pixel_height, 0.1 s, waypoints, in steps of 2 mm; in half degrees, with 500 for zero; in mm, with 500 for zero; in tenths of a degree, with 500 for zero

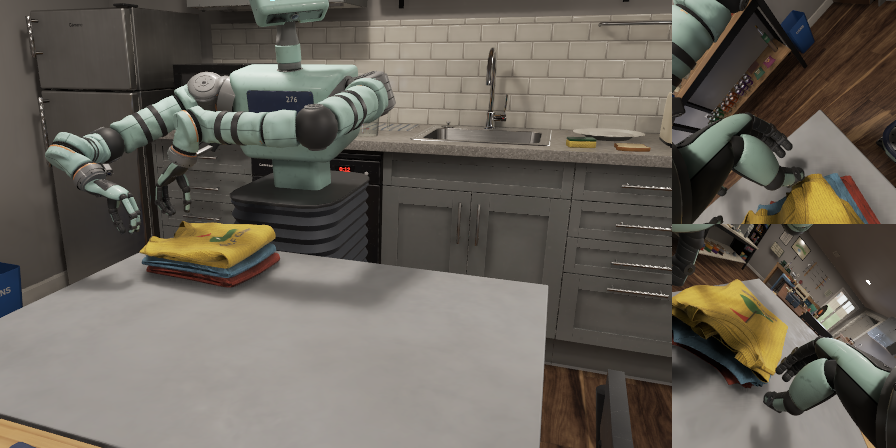R -437 347 1149, 22 97 -8, 83 -23 -51, 26, tips 13 20 104, 18 59 105, 4 58 105. L -366 344 1290, 21 97 -8, 95 -22 -24, 25, tips 13 -21 105, 18 -59 105, 3 -59 105. Base. Camera 1242, 0 28 96, 100 0 0

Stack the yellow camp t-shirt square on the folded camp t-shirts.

R120205470507512515501t500500500i500501500m500500500 L181191469504483515499t500500500i500501501m500500500 B500499500
